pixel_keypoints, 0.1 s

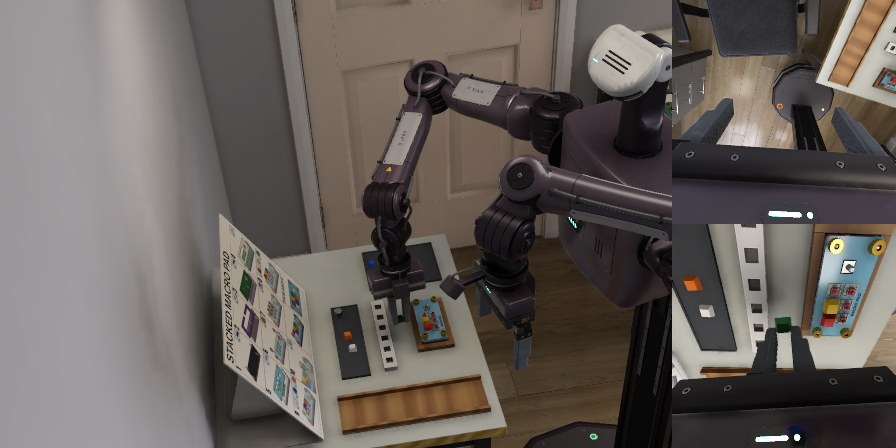R 137 197 2005, 12 85 51, 97 -21 13, 15. L 256 170 1449, 9 76 65, -33 -59 74, 110. Base. Camera 1532, -9 -76 -65

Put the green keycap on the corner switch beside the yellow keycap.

R577555510575625511588622509 L665580500645623500684707500 B500500500
